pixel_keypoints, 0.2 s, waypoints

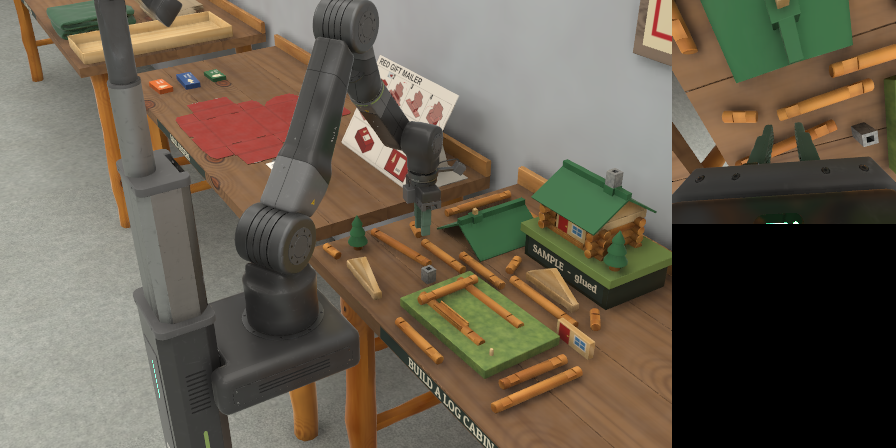R 206 6 1919, 4 87 50, 27 47 -84, 29. Base. Camera 1036, -4 -86 -50

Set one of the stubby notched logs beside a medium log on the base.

R580424523577482522584497523 B500500500
